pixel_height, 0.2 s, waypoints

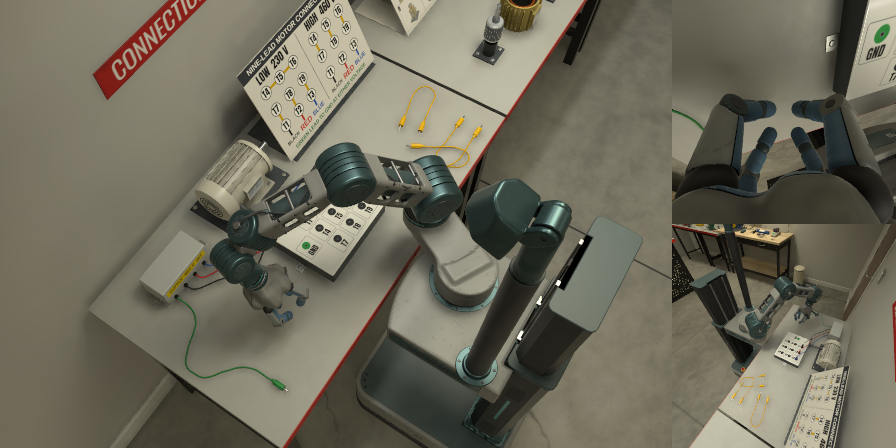R -178 1451 544, 32 95 1, 95 -32 -3, 36, tips 0 -27 157, 27 0 157, 0 28 158, -28 0 158. Base. Camera 1539, -4 89 46, 100 5 0

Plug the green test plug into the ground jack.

R283323084478491490499t500499500i500500500m500500500r499500500 B500500500
